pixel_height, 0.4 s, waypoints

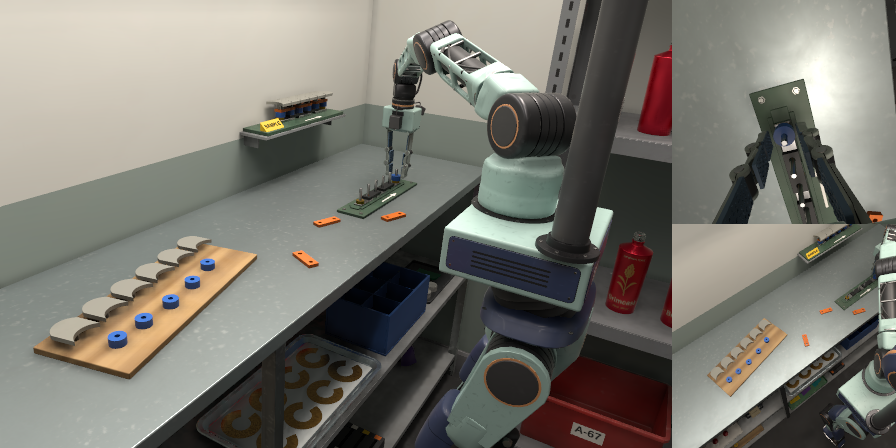R 206 474 1595, 0 100 0, 86 0 -51, 35. Base. Camera 531, 2 38 92, 100 -6 0

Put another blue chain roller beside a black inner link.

R388160090500500500503 B500500500
